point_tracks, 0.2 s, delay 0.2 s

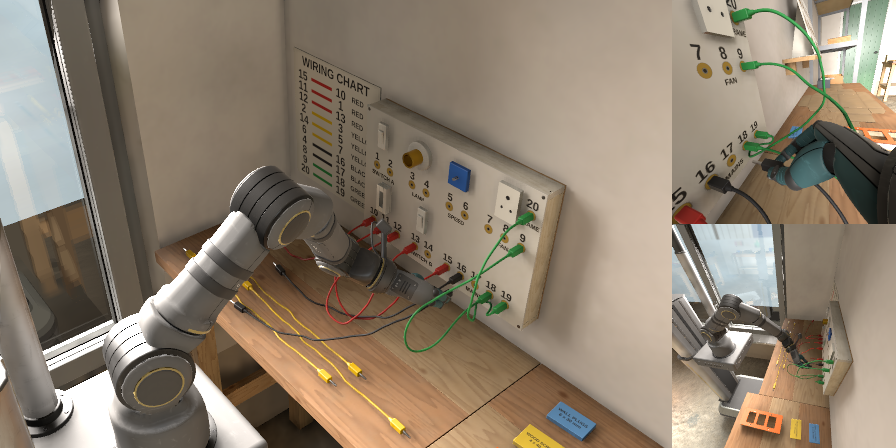R 190 130 1309, 61 23 75, 63 44 -65, 0, tips 14 31 105, 13 49 105, 6 37 53. Base. Camera 993, 0 -82 -57
0: (404.4, 283.6, 1.218)
1: (436.5, 292.0, 1.315)
2: (444.5, 297.6, 1.302)
3: (0.014, 0.031, 0.105)
4: (0.013, 0.049, 0.105)
5: (0.006, 0.037, 0.053)
base: (0.000, 0.000, 0.000)

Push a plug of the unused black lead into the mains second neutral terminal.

0: (422.3, 282.2, 1.244)
1: (452.6, 290.0, 1.341)
2: (460.6, 295.6, 1.328)
3: (0.016, 0.052, 0.096)
4: (0.017, 0.030, 0.097)
